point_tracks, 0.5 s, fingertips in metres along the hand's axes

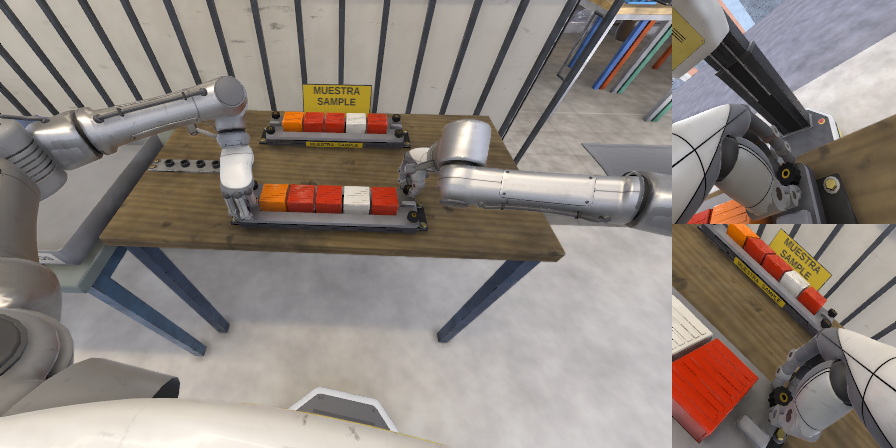R 187 -90 697, 0 62 78, -16 -77 61, 17, tips 16 34 134, 27 66 135, 6 68 135, -11 47 60. L -221 -35 653, 1 62 78, -17 -77 61, 21, tips 15 -31 134, 25 -70 136, 4 -67 135, -11 -46 60. Base. Head 11 52. Camera 1401, 0 -62 -79
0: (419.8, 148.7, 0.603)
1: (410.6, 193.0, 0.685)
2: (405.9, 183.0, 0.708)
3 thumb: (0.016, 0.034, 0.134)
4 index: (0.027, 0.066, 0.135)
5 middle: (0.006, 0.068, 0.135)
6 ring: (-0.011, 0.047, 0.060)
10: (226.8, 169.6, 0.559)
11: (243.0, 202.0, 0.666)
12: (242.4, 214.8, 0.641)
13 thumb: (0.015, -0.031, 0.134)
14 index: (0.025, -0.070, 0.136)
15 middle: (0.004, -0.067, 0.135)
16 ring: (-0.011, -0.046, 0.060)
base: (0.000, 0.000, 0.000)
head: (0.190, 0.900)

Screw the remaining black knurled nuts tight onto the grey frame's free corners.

0: (420.1, 148.0, 0.603)
1: (409.9, 190.3, 0.690)
2: (407.1, 184.3, 0.703)
3 thumb: (0.021, 0.072, 0.116)
4 index: (0.023, 0.050, 0.128)
5 middle: (0.006, 0.051, 0.127)
10: (226.6, 169.5, 0.559)
11: (242.9, 201.5, 0.667)
12: (242.2, 215.3, 0.640)
13 thumb: (0.015, -0.030, 0.134)
14 index: (0.026, -0.071, 0.135)
15 middle: (0.006, -0.069, 0.135)
16 ring: (-0.011, -0.045, 0.065)
